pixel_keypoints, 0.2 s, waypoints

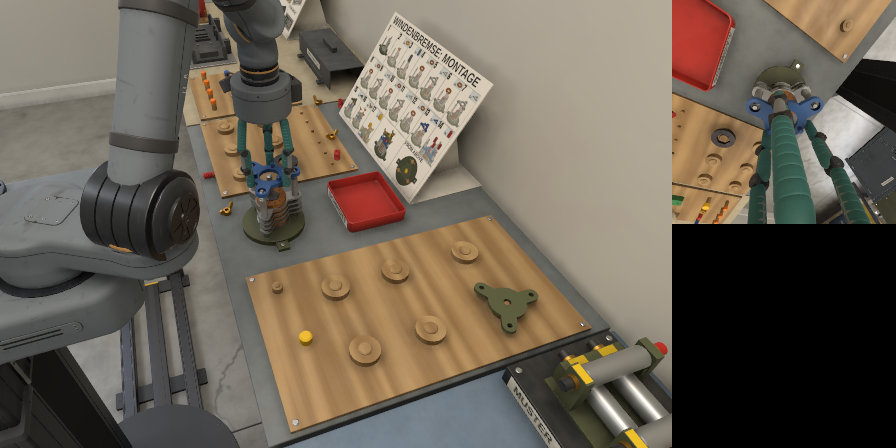R -130 -97 935, -2 73 68, 5 68 -73, 63. Base. Camera 1549, 1 -73 -68

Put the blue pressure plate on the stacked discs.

R428353510434415506433450514 B500500500
